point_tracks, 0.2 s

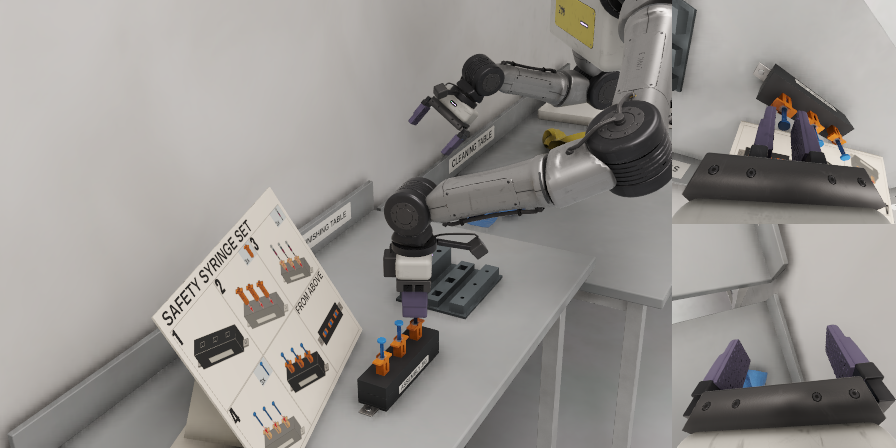R 215 -201 1987, -63 73 27, -67 -68 29, 94. L 127 129 1413, 5 90 43, -12 43 -89, 22. Base. Camera 837, -5 -90 -43
0: (466.0, 92.5, 1.954)
1: (448.4, 150.3, 1.970)
2: (412.9, 117.2, 2.004)
10: (413.2, 236.6, 1.362)
11: (413.6, 310.5, 1.395)
12: (414.6, 297.0, 1.432)
base: (0.000, 0.000, 0.000)

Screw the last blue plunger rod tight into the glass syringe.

10: (413.3, 226.0, 1.354)
11: (413.7, 307.1, 1.370)
12: (414.2, 280.9, 1.443)
